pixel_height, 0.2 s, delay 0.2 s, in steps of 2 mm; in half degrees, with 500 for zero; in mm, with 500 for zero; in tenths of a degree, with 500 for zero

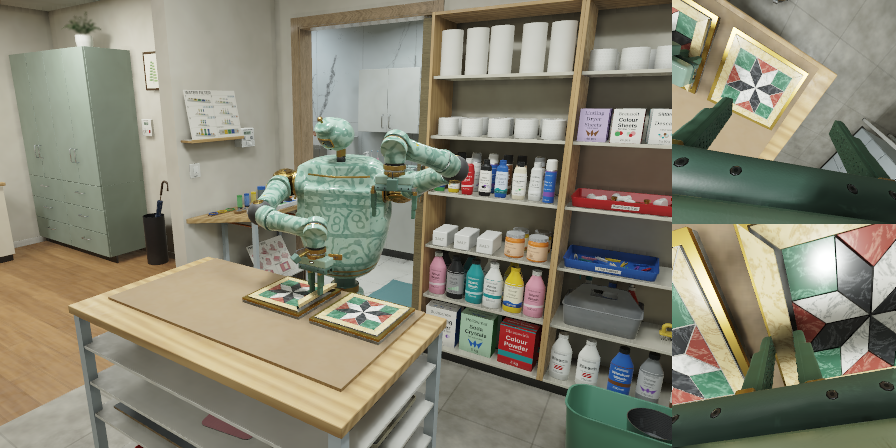R -68 613 1447, 0 100 0, -83 0 55, 22. L 177 337 1397, 0 100 0, 96 0 -28, 110. Base. Camera 1555, 0 26 97, 100 0 0

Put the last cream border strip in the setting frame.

R315293465500500500491 L392212609
